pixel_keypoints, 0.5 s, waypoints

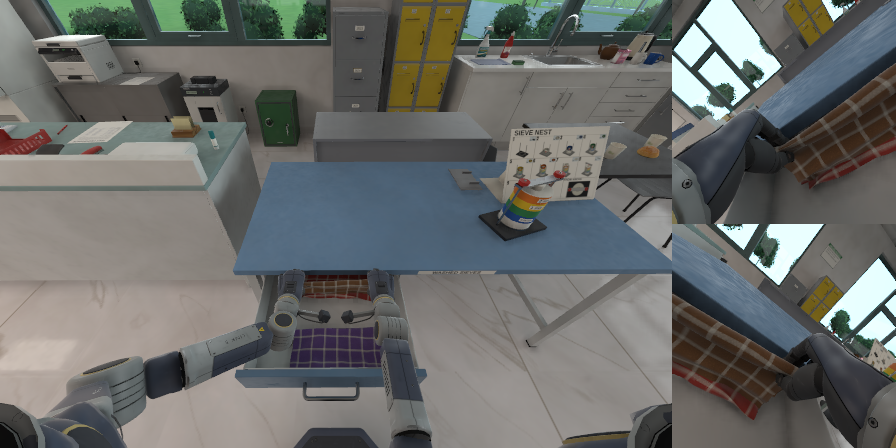R 116 196 810, 0 25 97, 0 -97 25, 0, tips 16 44 122, 19 59 126, 3 56 125, -12 50 122, -28 53 109. L -115 195 810, 0 25 97, 0 97 -25, 0, tips 16 -40 125, 22 -54 127, 5 -54 126, -13 -47 122, -28 -49 110. Base. Head 0 44. Camera 1478, 0 -72 -70

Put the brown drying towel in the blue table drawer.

R541598482535605481535596483t505531482i501475489m501491495r500500500l500499500 L458598480463605480465596482t504459476i497527486m501513493r500499500l500500500
